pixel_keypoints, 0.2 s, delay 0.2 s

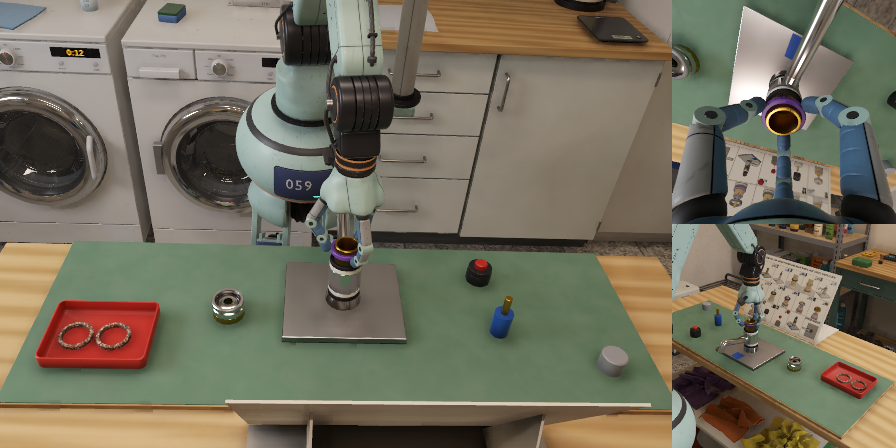R 18 35 971, -6 78 62, 99 12 -5, 48, tips 0 -32 146, 27 15 146, -28 16 146. Base. Camera 764, 5 -79 -62

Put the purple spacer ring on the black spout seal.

R515451510493540507526543512t500505498i494497498m506497498 B500500500
